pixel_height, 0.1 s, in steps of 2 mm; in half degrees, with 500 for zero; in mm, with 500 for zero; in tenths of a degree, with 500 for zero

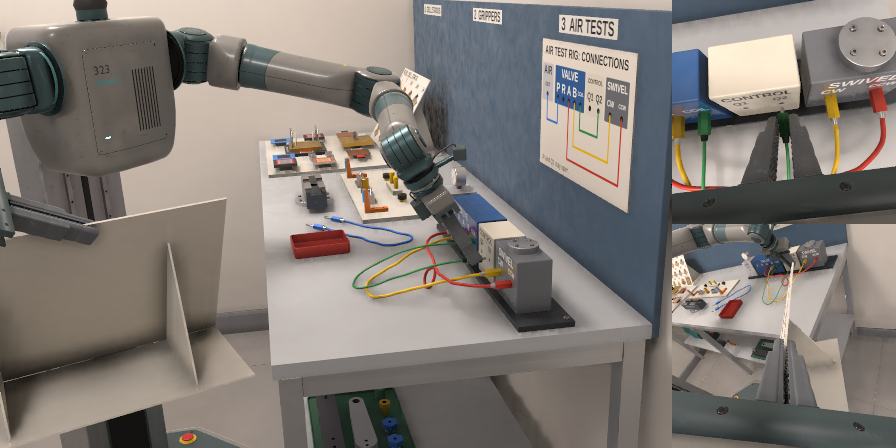R -349 288 915, 61 49 62, 39 50 -77, 3. L 234 517 1342, 50 87 6, 12 0 -99, 15. Base. Camera 1450, -2 31 95, 100 6 0

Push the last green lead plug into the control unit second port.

R084230582501500500497 L477255465500500500485 B500500500
